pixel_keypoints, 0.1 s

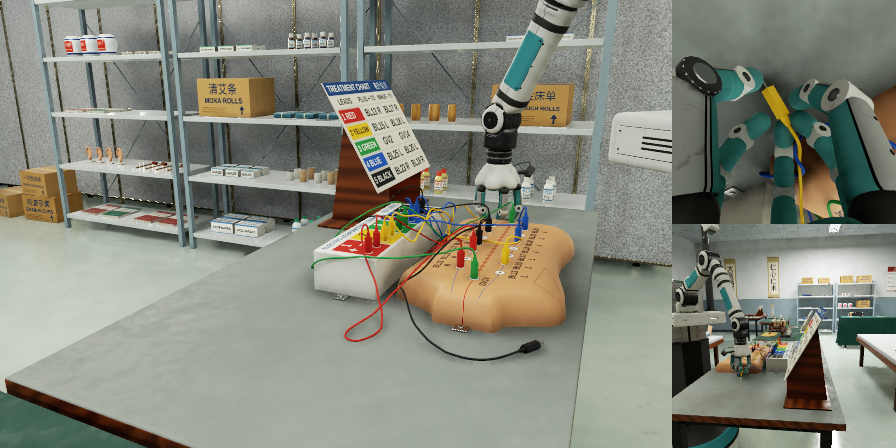R 391 -4 1337, 3 96 29, -51 26 -82, 30, tips 0 -41 147, 19 -6 146, 8 11 147, -9 12 147, -20 -6 146. Base. Camera 395, -1 -96 -27

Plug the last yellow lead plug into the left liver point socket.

R660424500660492498655499502t500504500i497501500m498497500r503496500l503501500 B500500500
